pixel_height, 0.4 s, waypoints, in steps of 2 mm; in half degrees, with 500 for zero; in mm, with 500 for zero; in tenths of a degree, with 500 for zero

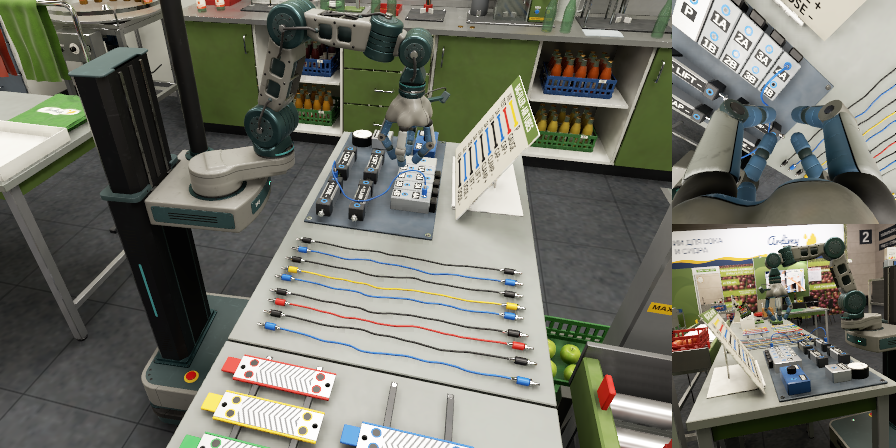R 168 545 1044, -1 100 4, -34 4 -94, 35, tips 0 -27 157, 27 0 158, 0 27 158, -27 0 158. Base. Camera 1584, 0 59 81, 100 1 0

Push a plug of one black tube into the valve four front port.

R392155519492437495501t500501501i500500500m500500500r499500500 B500500500
